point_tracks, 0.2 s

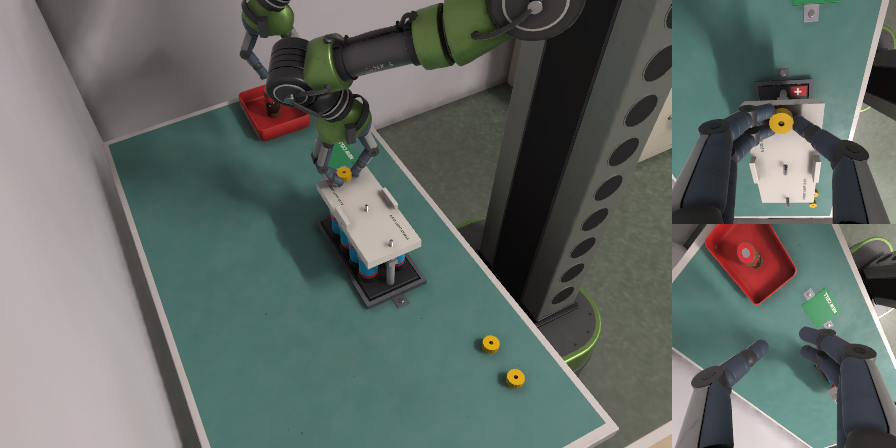R -111 -285 1108, 6 64 77, 99 5 -12, 34, tips 0 -26 145, 12 25 147, -12 25 147. L 17 -89 1025, 4 65 76, 95 -25 16, 16, tips 0 16 144, 12 -18 146, -12 -15 146. Base. Camera 1557, -6 -64 -76
0: (266.4, 12.3, 1.016)
1: (261.8, 70.5, 1.111)
2: (290.0, 71.1, 1.105)
3: (0.000, -0.026, 0.145)
4: (0.012, 0.025, 0.147)
5: (-0.012, 0.025, 0.147)
10: (342.4, 117.4, 0.933)
11: (354.6, 169.1, 1.027)
12: (334.9, 174.0, 1.022)
13: (0.000, 0.016, 0.144)
14: (0.012, -0.018, 0.146)
15: (-0.012, -0.015, 0.146)
base: (0.000, 0.000, 0.000)

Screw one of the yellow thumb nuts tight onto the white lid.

0: (266.4, 12.1, 1.017)
1: (261.9, 70.3, 1.112)
2: (289.9, 70.9, 1.105)
3: (0.000, -0.026, 0.146)
10: (341.4, 116.4, 0.933)
11: (350.4, 172.1, 1.021)
12: (339.2, 168.9, 1.027)
13: (0.000, 0.003, 0.138)
14: (0.012, -0.006, 0.142)
15: (-0.012, -0.006, 0.143)
base: (0.000, 0.000, -0.001)
